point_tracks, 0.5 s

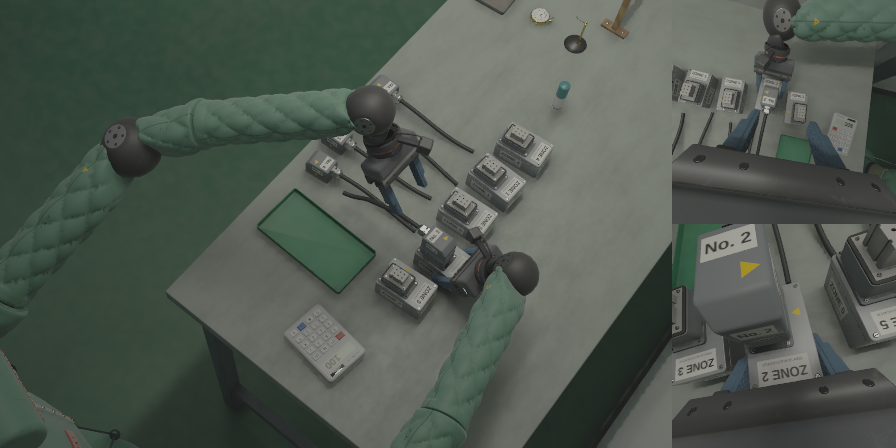R 237 90 2018, -50 -3 86, 65 -67 35, 70. L 135 -55 1806, 36 68 64, -64 68 -36, 66. Camera 1862, 2 -45 -89
0: (485.3, 270.2, 1.914)
1: (435.6, 281.0, 2.002)
2: (461.7, 251.3, 2.034)
10: (386.2, 146.6, 1.729)
11: (393.2, 208.9, 1.790)
12: (421.4, 178.1, 1.821)

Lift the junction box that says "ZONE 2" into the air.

0: (491.7, 254.1, 1.844)
1: (441.2, 264.0, 1.934)
2: (465.1, 236.9, 1.962)
10: (385.9, 146.6, 1.728)
11: (392.9, 208.9, 1.790)
12: (421.1, 178.1, 1.820)
